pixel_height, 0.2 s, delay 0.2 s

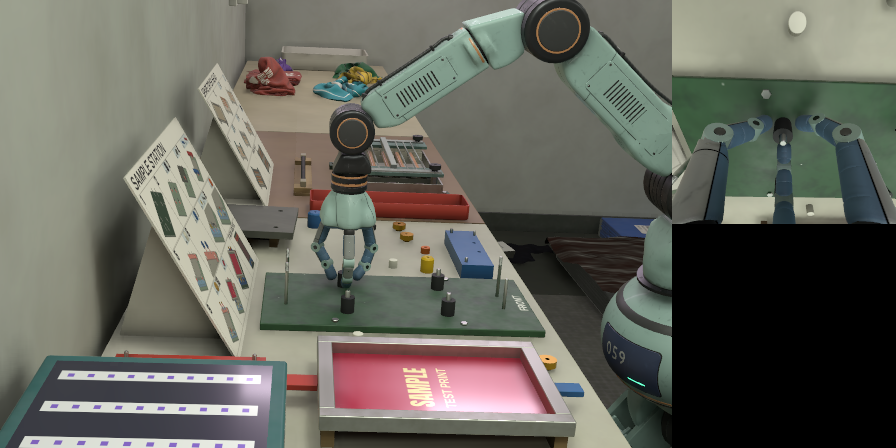R 39 528 1395, 1 100 0, 90 -1 -44, 31, tips 0 -24 147, 20 12 146, -20 12 146. Base. Camera 561, 1 30 95, 100 -5 0

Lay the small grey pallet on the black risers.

R335240080511504521515t500494500i506503501m494503501 B500500500
